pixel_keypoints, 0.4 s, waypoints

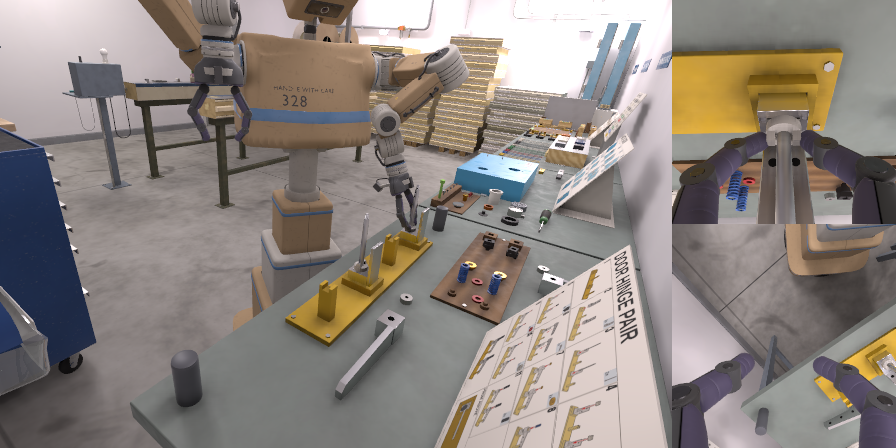R -240 -190 754, -8 90 42, 96 -4 26, 50, tips 0 -33 146, 0 33 147. L 217 -2 1036, 28 94 18, 55 -31 78, 24, tips 0 21 145, 0 -20 146. Base. Camera 1311, 8 -90 -42

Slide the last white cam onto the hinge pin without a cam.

R383274500367364499404366501t500499499i500500500 L563438500577493503569502497t500502500i500498500 B500500500
